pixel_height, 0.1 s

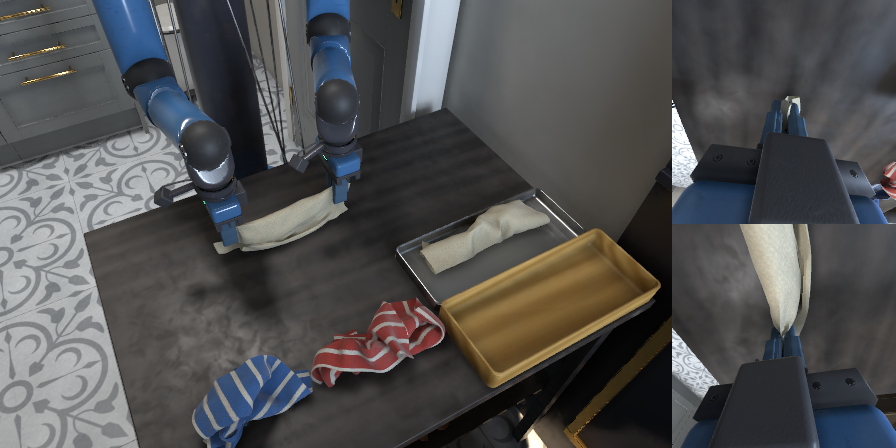R -206 748 616, 0 100 1, 46 1 -89, 7. L -1 748 726, 0 100 0, 45 0 -89, 11. Base. Camera 790, 0 76 65, 100 1 0

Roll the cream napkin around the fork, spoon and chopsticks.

R227234045500500500499 L337191045500500500499 B500500500
